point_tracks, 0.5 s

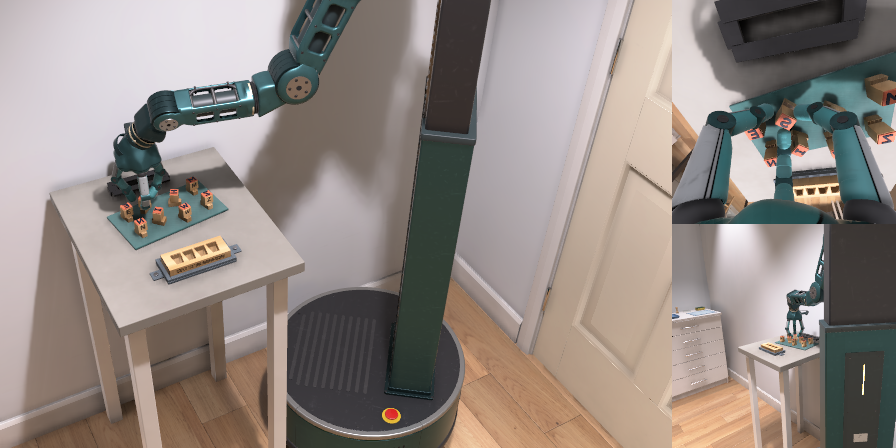R -418 -58 1847, -5 76 64, 98 15 -10, 29, tips 0 -23 153, 19 11 152, -19 11 152. Base. Camera 2005, 4 -76 -64
0: (136.0, 150.8, 1.770)
1: (130.9, 194.6, 1.850)
2: (152.4, 197.9, 1.845)
3: (0.000, -0.023, 0.153)
4: (0.019, 0.011, 0.152)
5: (-0.019, 0.011, 0.152)
base: (0.000, 0.000, 0.000)

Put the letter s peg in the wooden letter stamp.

0: (136.1, 150.7, 1.770)
1: (135.5, 195.3, 1.849)
2: (147.8, 197.1, 1.846)
4: (0.008, 0.005, 0.150)
5: (-0.008, 0.005, 0.150)
